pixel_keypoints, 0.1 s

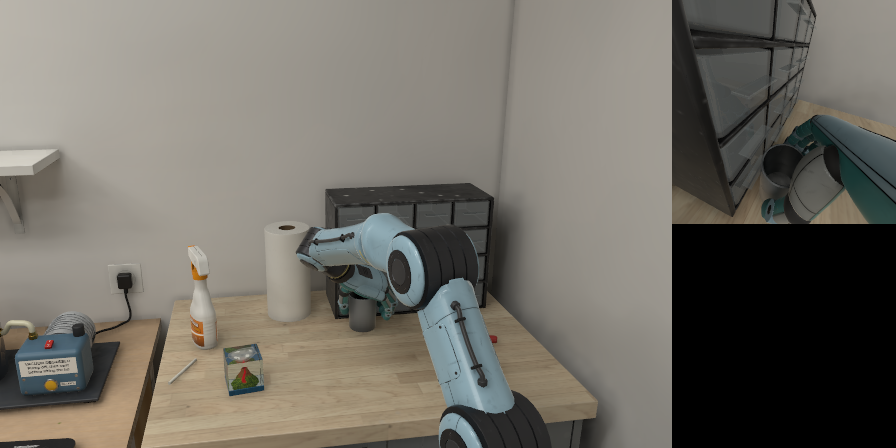R 67 199 1440, -5 74 67, 98 -10 19, 71, tips 18 11 148, 25 99 149, 5 100 149, -15 101 145, -33 97 130. Camera 671, 0 -96 -30

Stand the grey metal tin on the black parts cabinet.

R531570500510624501542617499t500504500i500495500m500495500r500495500l500495500
